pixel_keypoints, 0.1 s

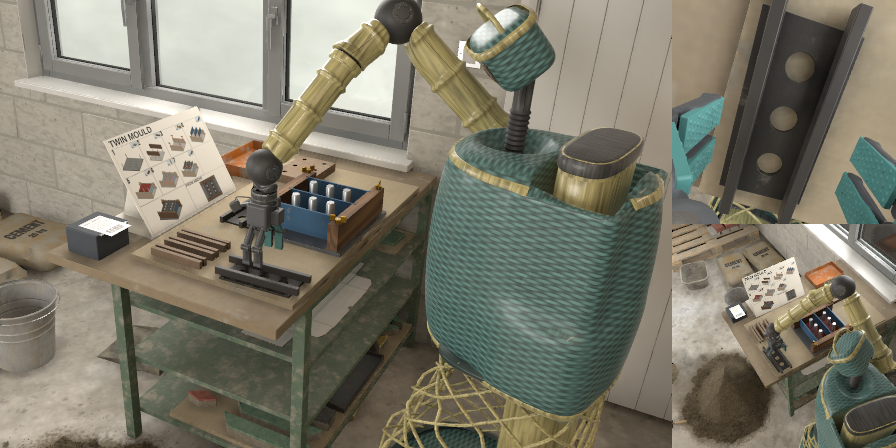R -181 74 1713, -6 90 44, 40 -38 84, 96. Base. Camera 1654, 5 -90 -43

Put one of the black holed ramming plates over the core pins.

R427498509 B500500500
